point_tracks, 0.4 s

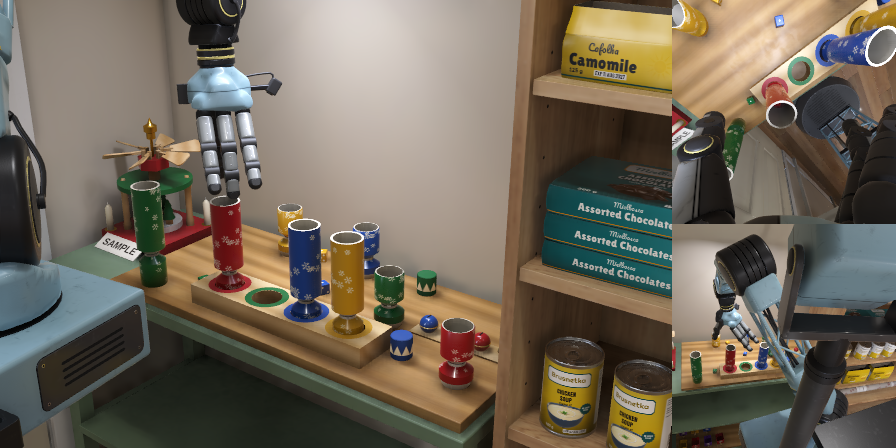R -180 -79 1449, 5 97 24, 24 22 -94, 152, tips 0 -91 177, 30 122 160, 0 90 178, -30 117 163. Camera 717, -1 -93 -38
0: (218.6, 100.2, 1.420)
1: (218.4, 165.5, 1.531)
2: (231.5, 183.9, 1.368)
3: (0.000, -0.091, 0.177)
4: (0.030, 0.122, 0.160)
5: (0.000, 0.090, 0.178)
6: (-0.030, 0.117, 0.163)

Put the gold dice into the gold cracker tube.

0: (225.6, 102.9, 1.432)
1: (225.5, 167.8, 1.540)
2: (237.8, 185.6, 1.383)
3: (0.000, -0.084, 0.176)
4: (0.030, 0.124, 0.158)
5: (0.000, 0.082, 0.178)
6: (-0.030, 0.124, 0.157)
